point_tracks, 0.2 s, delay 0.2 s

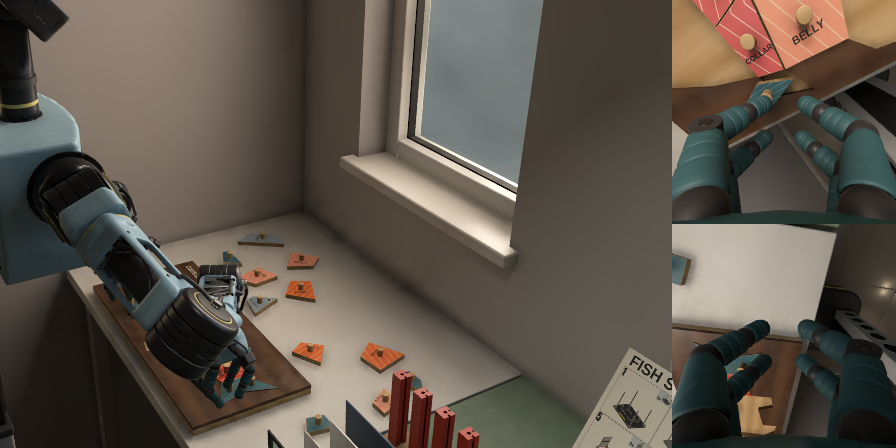R -200 297 1472, -3 89 45, -76 27 -59, 23, tips 19 -20 131, 19 20 131, -19 20 131, -19 -20 131. L -474 147 1848, -3 89 45, 2 45 -89, 21, tips 19 19 131, 19 -18 131, -19 -19 131, -19 19 131. Base. Camera 1872, 3 -90 -44
0: (220.4, 334.0, 1.419)
1: (232.7, 385.6, 1.485)
2: (212.2, 395.1, 1.460)
3: (0.019, -0.020, 0.131)
4: (0.019, 0.020, 0.131)
5: (-0.019, 0.020, 0.131)
6: (-0.019, -0.020, 0.131)
10: (117.5, 241.4, 1.794)
11: (120.2, 293.9, 1.829)
12: (124.1, 284.3, 1.866)
13: (0.019, 0.019, 0.131)
14: (0.019, -0.018, 0.131)
15: (-0.019, -0.019, 0.131)
16: (-0.019, 0.019, 0.131)
base: (0.000, 0.000, 0.000)

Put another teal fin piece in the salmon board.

0: (220.3, 333.9, 1.419)
1: (232.7, 385.6, 1.485)
2: (212.2, 395.0, 1.460)
10: (117.0, 241.7, 1.804)
11: (119.6, 294.1, 1.838)
12: (123.5, 284.1, 1.877)
13: (0.019, 0.020, 0.131)
14: (0.019, -0.019, 0.131)
15: (-0.019, -0.020, 0.131)
